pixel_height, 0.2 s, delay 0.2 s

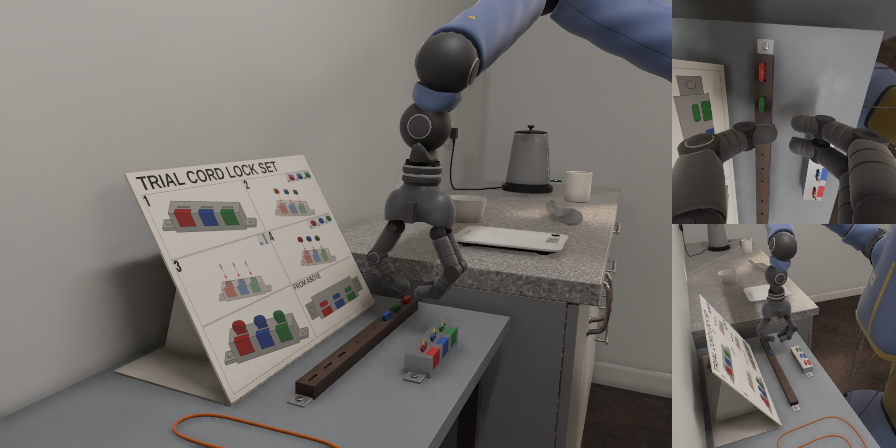R 127 276 876, -3 100 1, 89 3 -46, 14, tips 0 -19 159, 15 17 160, -15 17 160. Camera 334, 0 18 98, 100 -1 0

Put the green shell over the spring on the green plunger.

R397296040506500511501t500500500i500500500m500500500
